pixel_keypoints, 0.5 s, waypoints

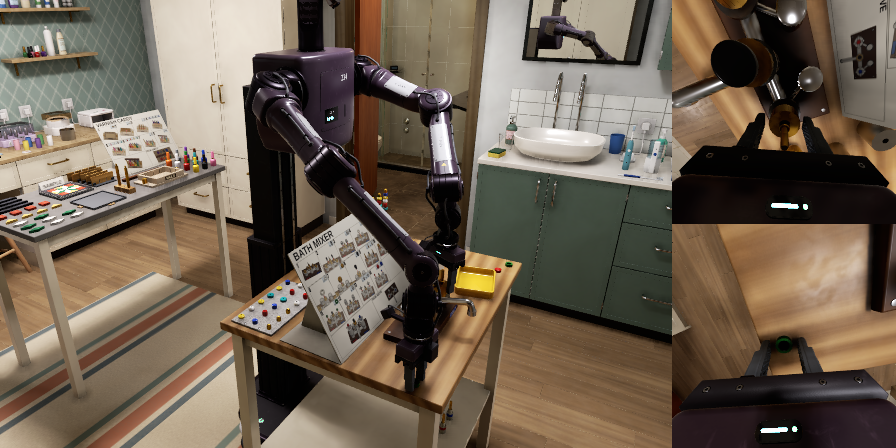R 182 359 1182, 1 92 40, 64 -31 70, 38. L 297 169 1437, 1 92 40, -56 -32 76, 53. Base. Camera 814, -1 -92 -40

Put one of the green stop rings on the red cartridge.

R580666500573738506582724494 L607531500595580500614596500 B500500500
